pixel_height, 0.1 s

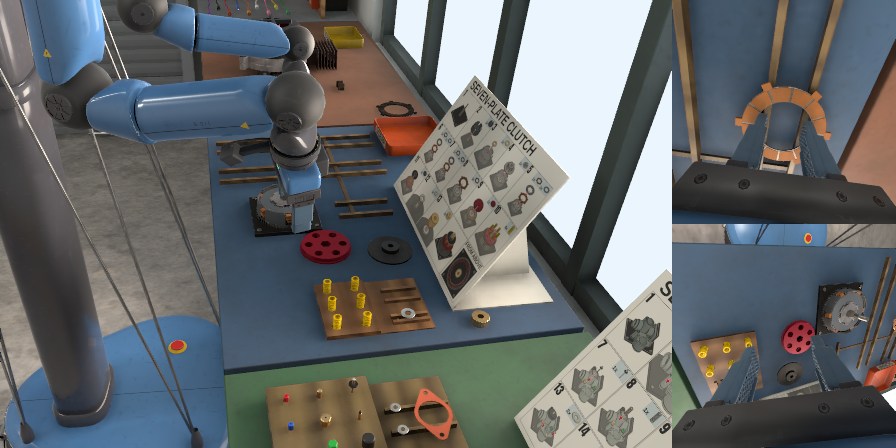R -40 534 815, -2 94 35, -33 -34 88, 63. L -63 675 1324, 0 100 0, -20 0 98, 41. Base. Camera 697, 3 57 82, 100 -4 0

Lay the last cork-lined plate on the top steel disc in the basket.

R294205164 L295134031500500500503 B500500500
